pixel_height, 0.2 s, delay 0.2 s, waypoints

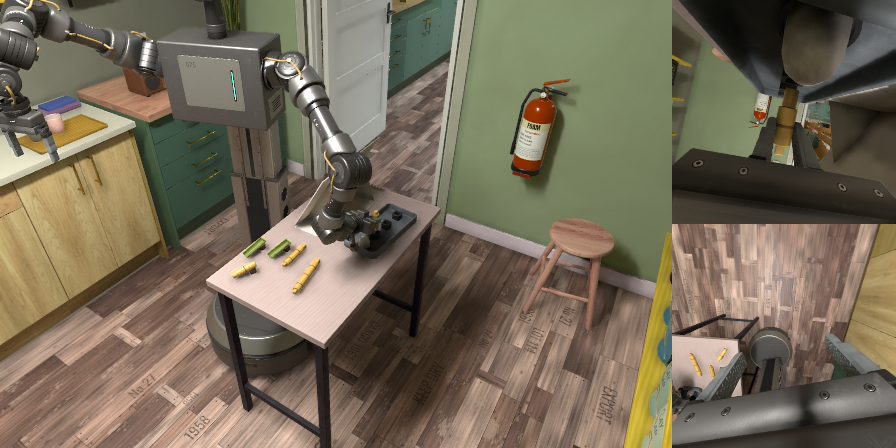R -822 618 1158, 0 100 0, -96 0 28, 110. L 130 1040 1422, 58 37 72, -78 0 63, 23. Base. Camera 1134, -1 60 80, 100 1 0

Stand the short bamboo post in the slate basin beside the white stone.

R035153517 L374222077501500500478 B500500500
